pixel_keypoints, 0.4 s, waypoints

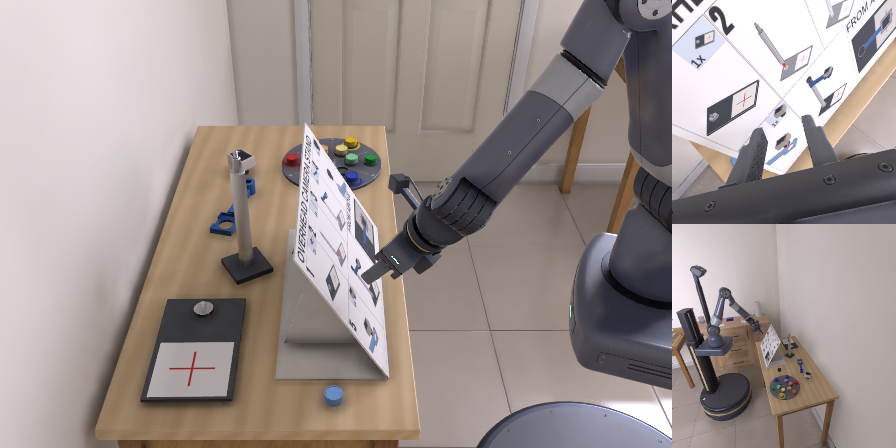R 68 71 1096, -47 44 76, 58 -50 64, 40. Base. Camera 898, 0 -80 -60

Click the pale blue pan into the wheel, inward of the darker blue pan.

R572649434515709432534671437 B500500500
